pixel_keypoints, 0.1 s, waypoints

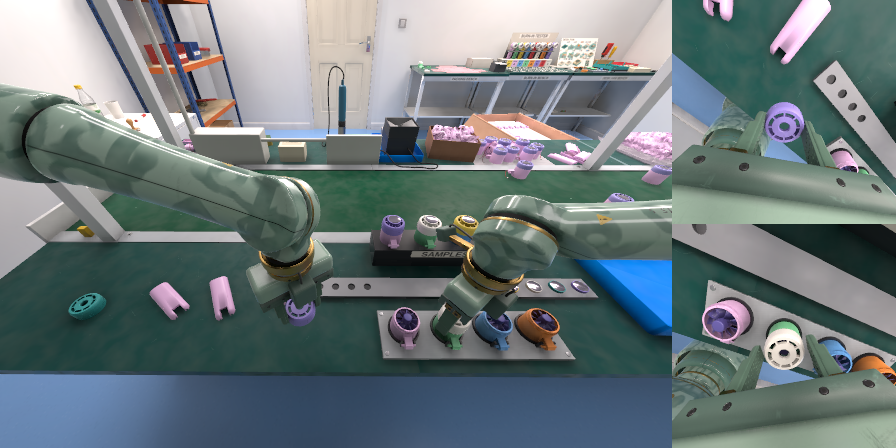R 215 166 406, -1 75 66, 82 -38 43, 60. L -62 142 386, 1 75 66, 85 -36 40, 50. Base. Head 0 42. Camera 456, 0 -74 -67

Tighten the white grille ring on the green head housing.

R646577500607655496625616504 L453556498480608497446636502 B500501500 E505500
